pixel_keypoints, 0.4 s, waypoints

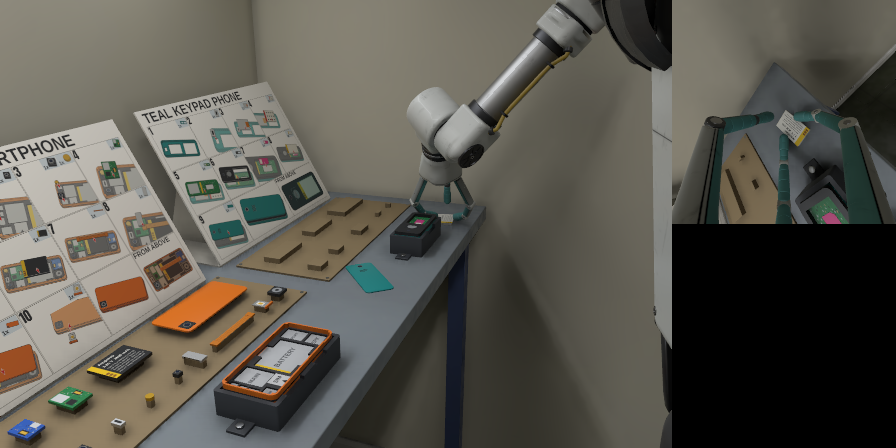R 224 -29 1275, 20 51 84, -19 86 -48, 35, tips 0 -24 200, 21 12 199, -21 12 199. Base. Camera 431, -4 -94 -33

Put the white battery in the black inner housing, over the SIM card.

R605426500610462499607492501t500500500i496498501m504498501 B500499500
